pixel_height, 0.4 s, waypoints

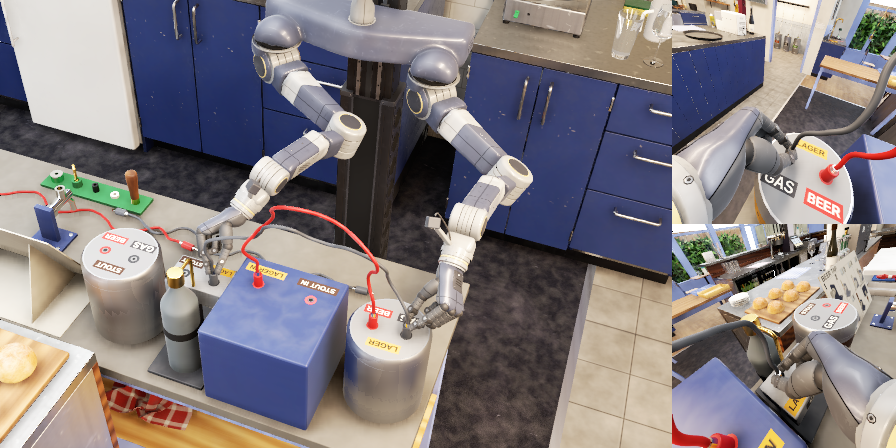R -223 1261 1243, -2 68 -73, -100 -2 0, 0, tips 19 35 125, 17 54 126, 7 44 63, -10 41 57, -22 41 51. L 196 1238 1079, -67 69 -26, -34 3 94, 0, tips 20 -35 124, 19 -54 126, 6 -45 63, -10 -41 57, -22 -41 51. Base. Camera 1488, 2 67 74, 100 -3 0

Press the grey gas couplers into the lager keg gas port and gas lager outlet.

R211270222506501498500t498525490i504475489m500500500r501499500l501500500 L410325246506500497501t497477492i501522490m500500500r500499499l501501500 B500500500
